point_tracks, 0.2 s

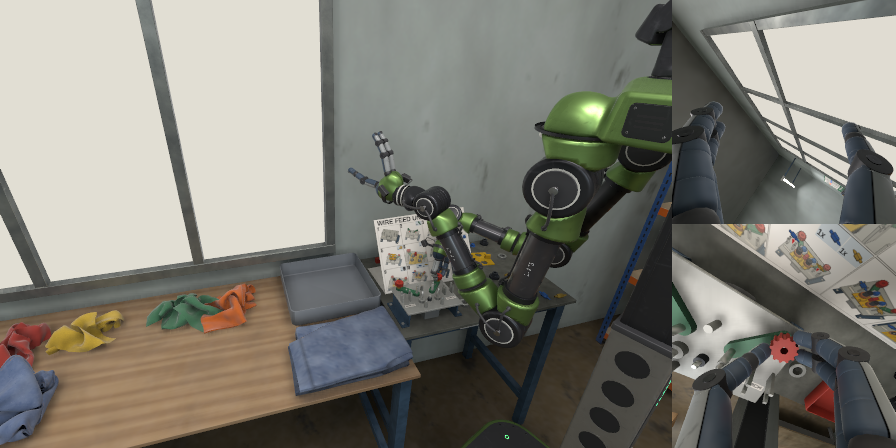R 396 196 1408, 1 89 46, 60 -38 71, 24, tips 0 -22 145, 12 19 146, -12 19 146. L 82 -193 1023, -59 -79 20, -45 52 73, 126, tips 0 75 145, 12 -74 147, -12 -74 147. Base. Camera 924, -1 -89 -45
0: (440.9, 246.9, 1.353)
1: (434.8, 276.2, 1.392)
2: (439.4, 270.8, 1.424)
3: (0.000, -0.022, 0.145)
4: (0.012, 0.019, 0.146)
5: (-0.012, 0.019, 0.146)
10: (390.4, 187.2, 1.000)
11: (351.6, 170.7, 1.077)
12: (378.0, 136.7, 0.970)
13: (0.000, 0.075, 0.145)
14: (0.012, -0.074, 0.147)
15: (-0.012, -0.074, 0.147)
base: (0.000, 0.000, 0.000)

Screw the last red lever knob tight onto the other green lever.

0: (441.2, 247.0, 1.352)
1: (434.2, 274.2, 1.404)
2: (440.6, 272.9, 1.411)
3: (0.000, -0.007, 0.139)
4: (0.012, 0.007, 0.142)
5: (-0.012, 0.006, 0.142)
10: (390.7, 187.2, 0.999)
11: (351.9, 170.6, 1.076)
12: (378.4, 136.5, 0.969)
